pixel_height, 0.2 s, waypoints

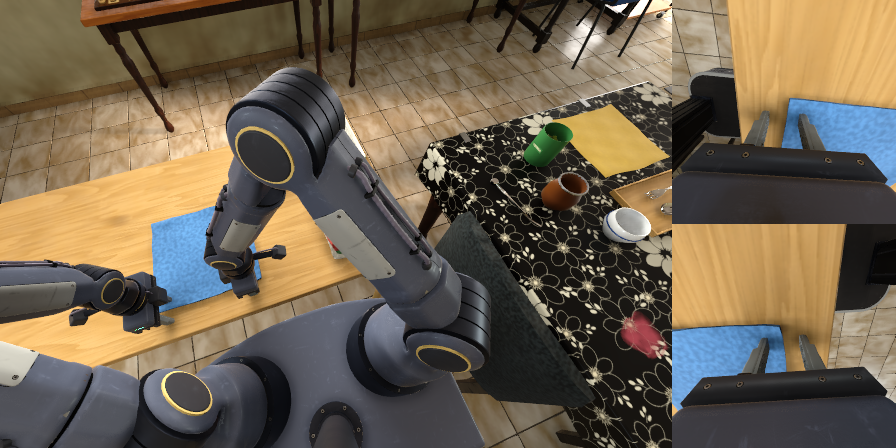R -209 711 227, -6 100 2, 34 4 -94, 43. L -395 711 158, 4 100 5, -35 -3 94, 41. Base. Camera 726, 0 88 48, 100 0 0

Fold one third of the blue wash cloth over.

R249279015500500500487 L166308013500500500489 B500499500
